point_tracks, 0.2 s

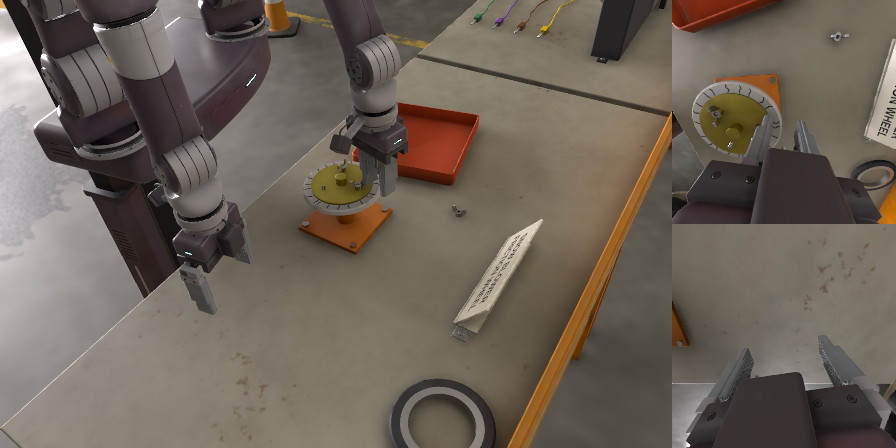R -167 83 854, 9 72 69, -40 66 -63, 94. L 74 -73 973, 9 72 69, 64 48 -59, 34. Base. Camera 750, -9 -72 -69
0: (204.4, 221.0, 0.771)
1: (243.3, 251.9, 0.890)
2: (203.4, 306.8, 0.818)
10: (374.8, 121.6, 0.890)
11: (388.8, 187.6, 0.957)
12: (367.3, 173.9, 0.989)
base: (0.000, 0.000, 0.000)

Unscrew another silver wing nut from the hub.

0: (204.1, 220.9, 0.771)
1: (243.1, 251.9, 0.890)
2: (203.2, 306.8, 0.818)
10: (366.6, 115.0, 0.905)
11: (381.2, 180.3, 0.972)
12: (360.3, 167.0, 1.004)
